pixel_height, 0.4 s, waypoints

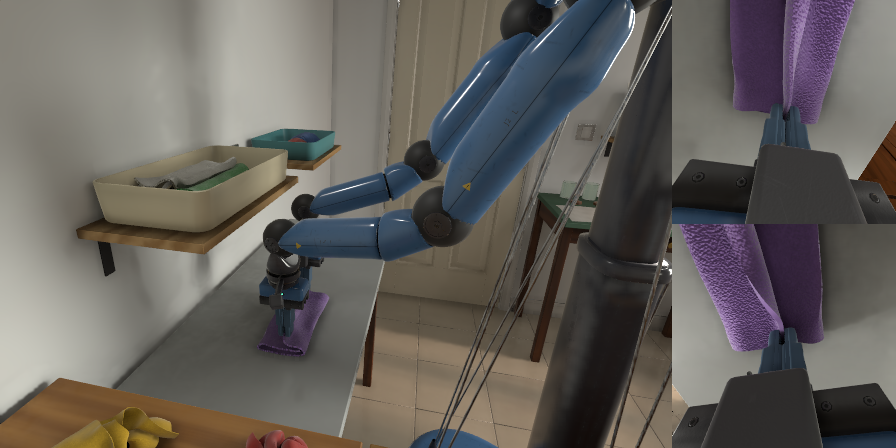R -74 537 938, -1 100 -5, -98 0 22, 4. L -99 521 724, 1 100 6, 98 0 -21, 5. Base. Camera 577, 1 35 94, 100 -2 0

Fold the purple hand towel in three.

R304286039500500500503 L280331044500500500501 B500500500
